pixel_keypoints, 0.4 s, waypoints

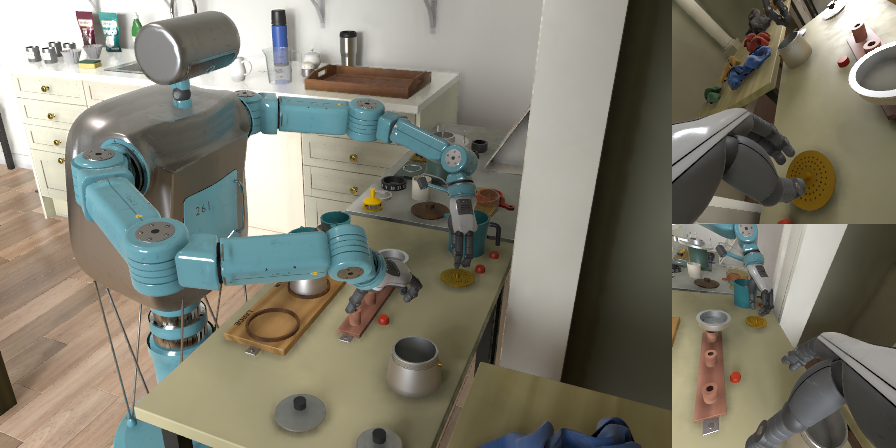R 79 139 1103, -15 65 75, 92 -19 35, 96, tips 15 -9 124, 23 102 125, 7 102 125. L 280 76 1389, 1 90 43, -8 -43 90, 29, tips 15 -25 124, 23 -69 126, 6 -69 125. Base. Camera 740, -2 -90 -44

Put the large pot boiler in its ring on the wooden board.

R578561488546662453597630470t500500500i500500500m500500500 L625481501617543504623561500t500501500i500500500m500500500 B500500500
